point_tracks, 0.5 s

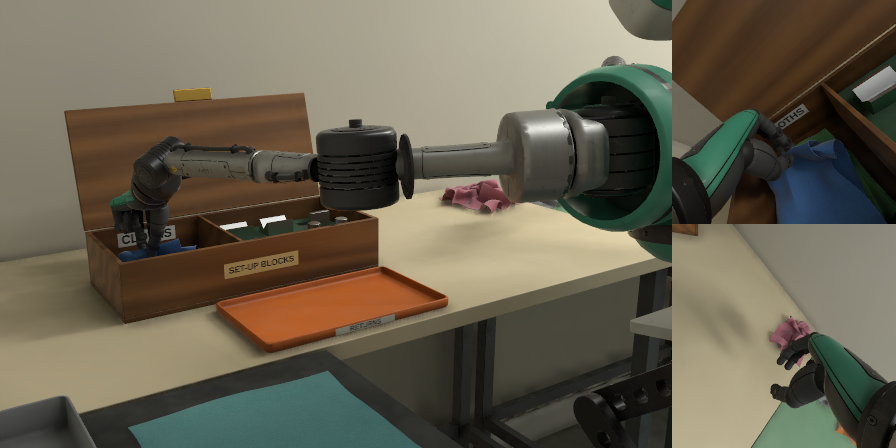R 453 -119 1570, 3 96 26, -79 -14 60, 31, tips 15 24 125, 24 70 125, 6 70 125, -10 40 66, -21 39 59. L -306 40 1237, -10 89 44, 52 42 -74, 0, tips 13 -33 124, 24 -48 125, 6 -49 125, -10 -43 56, -22 -42 51. Base. Camera 434, -1 -96 -27
0: (555.3, 107.9, 1.538)
1: (564.1, 166.9, 1.555)
2: (540.8, 164.5, 1.585)
3: (0.015, 0.024, 0.125)
4: (0.024, 0.070, 0.125)
5: (0.006, 0.070, 0.125)
6: (-0.010, 0.040, 0.066)
7: (-0.021, 0.039, 0.059)
10: (147.5, 180.3, 1.184)
11: (150.7, 250.1, 1.230)
12: (146.5, 244.6, 1.245)
13: (0.013, -0.033, 0.124)
14: (0.024, -0.048, 0.125)
15: (0.006, -0.049, 0.125)
16: (-0.010, -0.043, 0.056)
17: (-0.022, -0.042, 0.051)
base: (0.000, 0.000, 0.000)

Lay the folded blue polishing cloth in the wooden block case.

0: (555.4, 107.8, 1.538)
1: (564.2, 166.9, 1.555)
2: (540.9, 164.5, 1.585)
5: (0.006, 0.069, 0.125)
6: (-0.010, 0.041, 0.066)
10: (147.9, 185.6, 1.187)
11: (150.3, 254.0, 1.235)
12: (146.2, 248.2, 1.250)
13: (0.020, -0.069, 0.107)
14: (0.018, -0.031, 0.116)
15: (0.004, -0.032, 0.114)
16: (-0.010, -0.044, 0.055)
17: (-0.021, -0.041, 0.051)
